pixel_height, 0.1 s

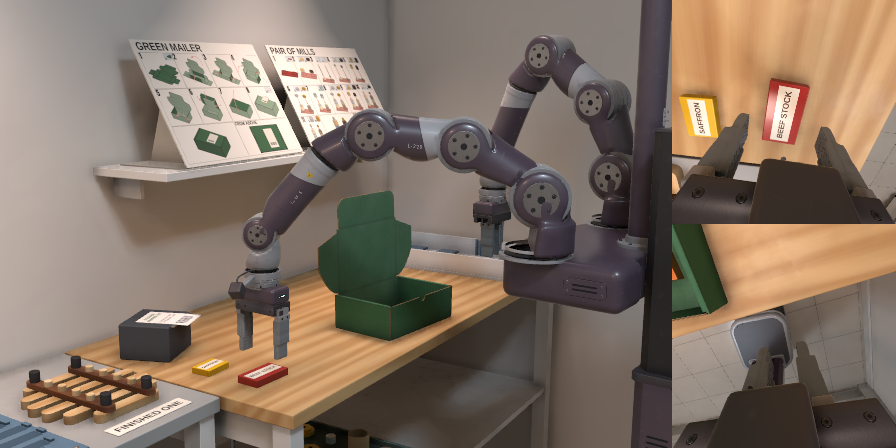R 373 423 1974, 0 100 0, 64 0 77, 28. L -140 511 1522, -1 100 0, 80 1 -60, 76. Base. Camera 574, 0 18 98, 100 0 0

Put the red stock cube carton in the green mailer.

R490250151 L263365026500501500500 B500500500
